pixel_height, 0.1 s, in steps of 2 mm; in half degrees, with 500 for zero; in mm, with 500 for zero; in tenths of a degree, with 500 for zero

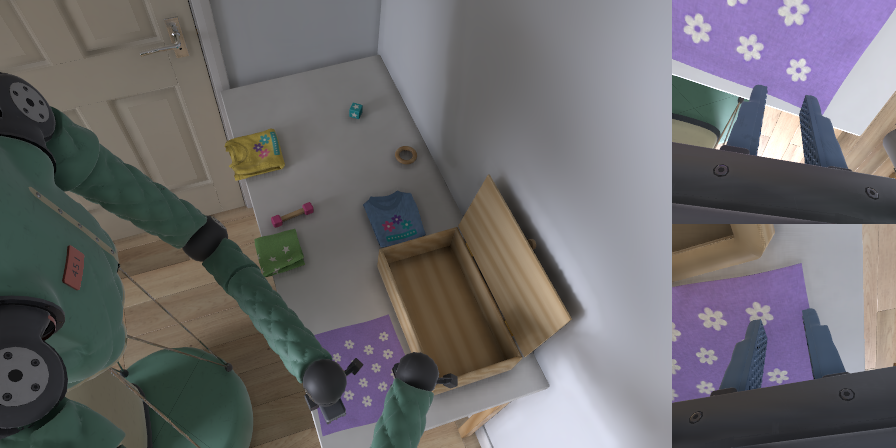R 159 1328 304, 0 100 0, 29 0 -96, 31. L -30 1315 286, 0 100 1, 43 1 -90, 29. Base. Camera 2155, -1 86 51, 100 1 0

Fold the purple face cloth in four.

R405396413 L328411417499508499500 B500500500
